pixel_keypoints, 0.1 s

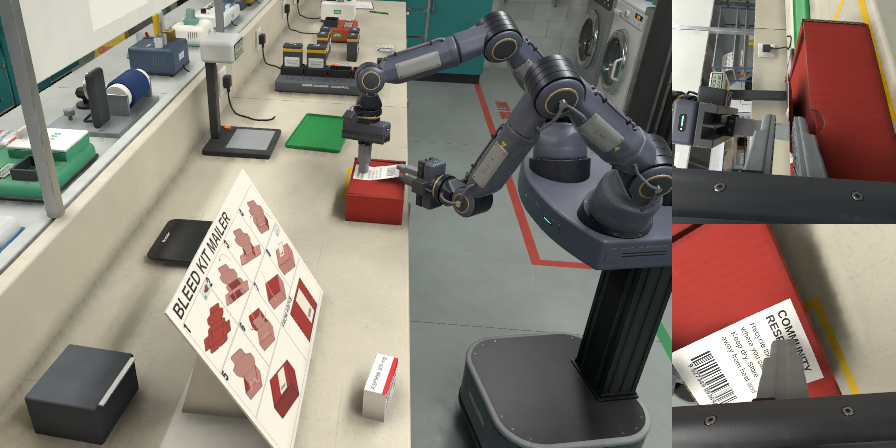R 70 -141 1566, -5 92 38, -89 -21 40, 0. L 163 -127 1531, -62 -33 71, 0 91 42, 14. Base. Camera 744, 3 -87 -50

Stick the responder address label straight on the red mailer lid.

R530344499530415500523413500 L614446475576434477578414476 B500500500
